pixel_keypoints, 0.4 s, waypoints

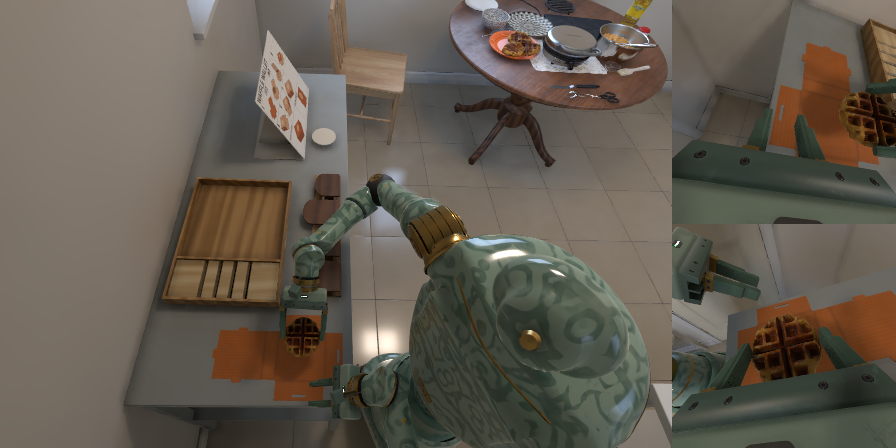R -88 288 967, -7 100 6, -100 -7 0, 92. L -51 413 898, -79 30 54, 1 -86 50, 32. Base. Camera 1049, 4 -55 -84

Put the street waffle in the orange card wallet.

R469600503485670503446665503 L518747499 B500500500
